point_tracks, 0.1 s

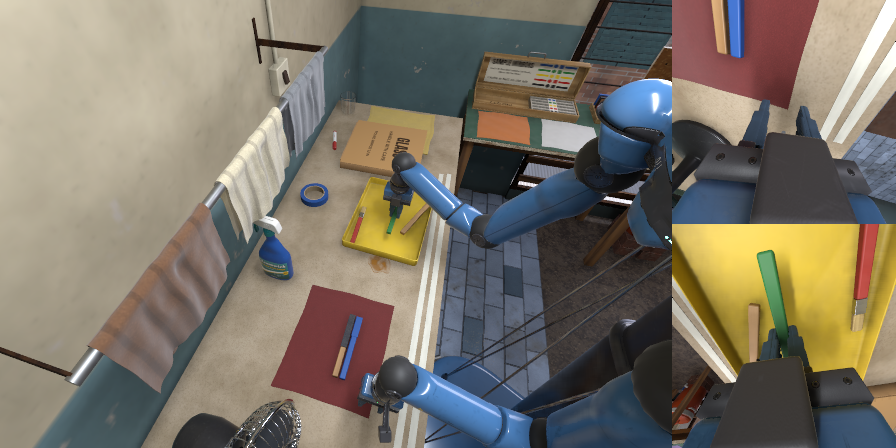R 215 -40 1286, 1 66 75, -94 -25 24, 15. L 87 440 876, -16 62 77, 95 32 -6, 40. Base. Camera 1845, -1 -66 -75
0: (398.6, 187.4, 1.196)
1: (399.2, 213.1, 1.282)
2: (389.7, 210.7, 1.290)
10: (383.1, 389.2, 0.783)
11: (382.1, 406.2, 0.874)
12: (358.8, 397.7, 0.878)
base: (0.000, 0.000, 0.000)

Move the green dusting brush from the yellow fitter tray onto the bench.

0: (397.5, 190.3, 1.184)
1: (396.1, 215.6, 1.272)
2: (390.7, 214.2, 1.277)
10: (383.1, 389.2, 0.783)
11: (382.0, 406.2, 0.874)
12: (358.8, 397.7, 0.878)
